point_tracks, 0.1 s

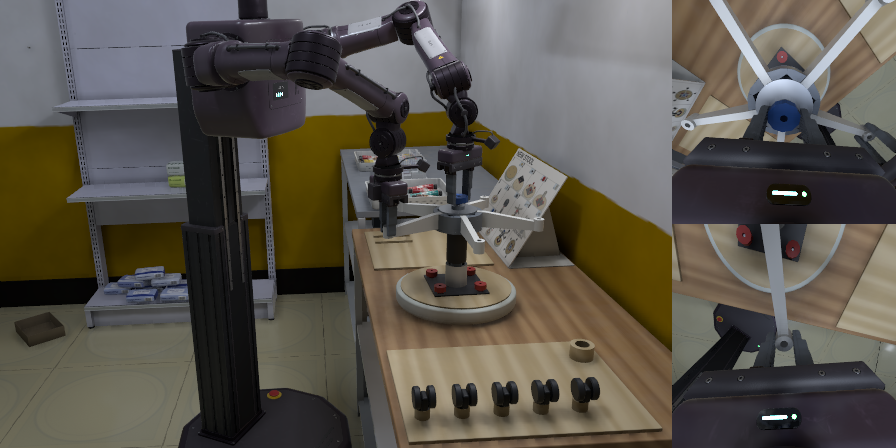R 123 12 1513, 3 95 30, 37 27 -89, 24. L 298 -65 1562, 3 95 30, -77 21 -60, 44. Base. Camera 693, -3 -95 -30
0: (387.0, 178.2, 1.478)
1: (383.2, 225.5, 1.533)
2: (391.3, 230.6, 1.494)
10: (459.4, 147.1, 1.526)
11: (449.1, 198.5, 1.543)
12: (466.4, 193.6, 1.581)
base: (0.000, 0.000, 0.000)

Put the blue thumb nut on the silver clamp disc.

0: (387.2, 178.3, 1.478)
1: (383.5, 225.7, 1.532)
2: (391.2, 230.5, 1.495)
10: (459.4, 147.5, 1.525)
11: (447.2, 197.3, 1.557)
12: (468.4, 195.6, 1.566)
